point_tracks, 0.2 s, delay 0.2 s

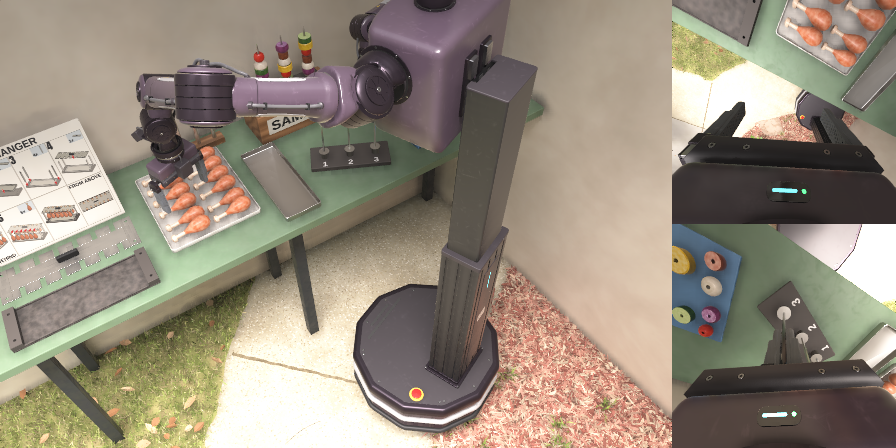R 114 -318 1703, 7 65 76, -44 70 -56, 5. L -357 -76 1356, 7 65 76, 60 -63 49, 110. Base. Camera 1245, -7 -65 -76
0: (372.5, 82.4, 1.612)
1: (374.9, 113.7, 1.710)
2: (371.5, 118.7, 1.696)
10: (169.5, 153.4, 1.265)
11: (203.7, 174.7, 1.388)
12: (163.6, 208.0, 1.324)
base: (0.000, 0.000, 0.000)

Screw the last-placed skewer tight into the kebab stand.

0: (372.7, 82.5, 1.612)
1: (376.1, 112.2, 1.715)
2: (370.7, 120.3, 1.692)
10: (169.4, 153.5, 1.265)
11: (203.7, 174.8, 1.387)
12: (163.6, 208.1, 1.324)
